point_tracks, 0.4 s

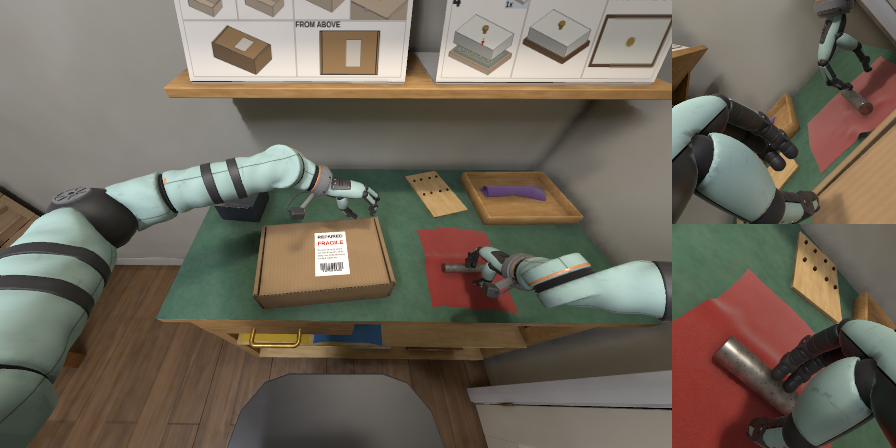R 325 116 529, -2 62 79, 7 -78 62, 32, tips 13 17 104, 18 62 105, 3 62 105. L 62 -25 520, 39 56 73, -92 27 29, 29, tips 12 -19 104, 18 -60 105, 3 -60 105. Base. Head 0 43. Camera 538, 0 -62 -79
0: (503.5, 244.6, 0.435)
1: (476.2, 282.5, 0.513)
2: (469.4, 262.2, 0.546)
3: (0.013, 0.017, 0.104)
4: (0.018, 0.062, 0.105)
5: (0.003, 0.062, 0.105)
10: (342.6, 175.2, 0.432)
11: (351.7, 215.0, 0.527)
12: (371.6, 209.1, 0.513)
13: (0.012, -0.019, 0.104)
14: (0.018, -0.060, 0.105)
15: (0.003, -0.060, 0.105)
base: (0.000, 0.000, 0.000)
head: (0.001, 0.751)

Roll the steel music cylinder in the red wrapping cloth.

0: (503.6, 260.2, 0.432)
1: (476.6, 295.0, 0.512)
2: (470.0, 274.2, 0.543)
3: (0.013, 0.018, 0.104)
4: (0.018, 0.061, 0.105)
5: (0.003, 0.061, 0.105)
10: (342.6, 175.3, 0.432)
11: (351.7, 215.0, 0.527)
12: (371.7, 209.1, 0.513)
13: (0.013, -0.019, 0.104)
14: (0.018, -0.059, 0.105)
head: (-0.001, 0.750)
